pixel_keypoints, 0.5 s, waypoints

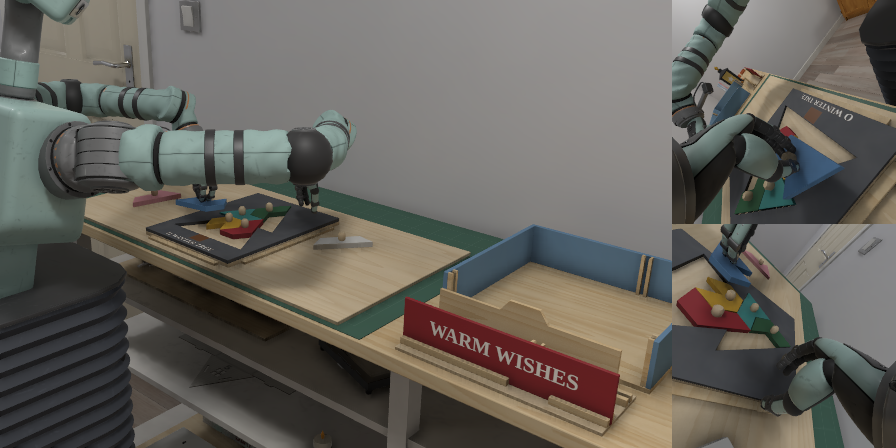R -57 -42 1640, 0 93 36, -42 -33 84, 39, tips 13 13 105, 20 65 106, 6 65 105. L -288 -62 1656, 1 94 35, -67 -26 70, 9, tips 12 -29 104, 20 -49 105, 5 -52 105. Base. Camera 1409, 2 -94 -35

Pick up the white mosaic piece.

R504409467501501465505486469t500499500i500500500m500501500 L357390482359470481362474483t500491497i499504499m500505498 B500500500
